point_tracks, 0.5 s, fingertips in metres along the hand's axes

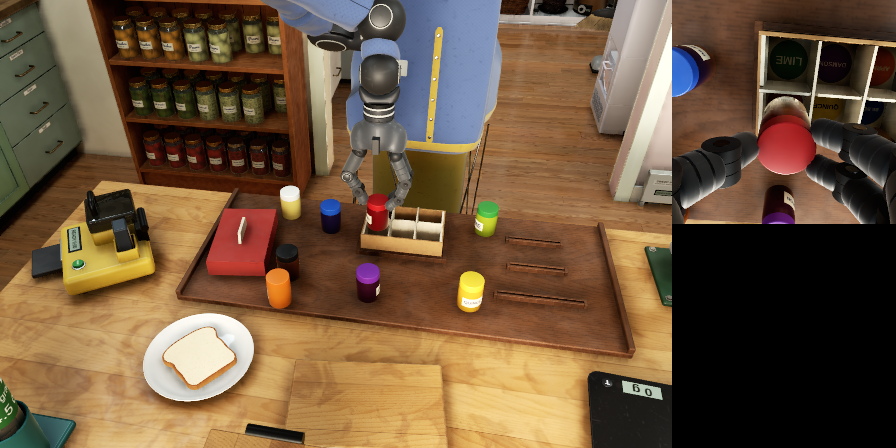R 87 -57 1209, 2 84 55, 98 8 -16, 36, tips 0 -30 176, 15 29 178, -15 28 178. Base. Camera 1714, -3 -78 -62
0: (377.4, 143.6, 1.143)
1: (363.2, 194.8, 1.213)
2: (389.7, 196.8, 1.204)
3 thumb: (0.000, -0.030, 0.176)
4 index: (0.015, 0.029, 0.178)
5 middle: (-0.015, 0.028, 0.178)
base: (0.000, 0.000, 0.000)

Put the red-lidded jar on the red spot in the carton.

0: (376.8, 161.0, 1.167)
1: (366.4, 210.4, 1.237)
2: (385.5, 211.9, 1.230)
3 thumb: (0.000, -0.018, 0.173)
4 index: (0.015, 0.021, 0.175)
5 middle: (-0.015, 0.019, 0.176)
base: (0.000, 0.000, 0.001)
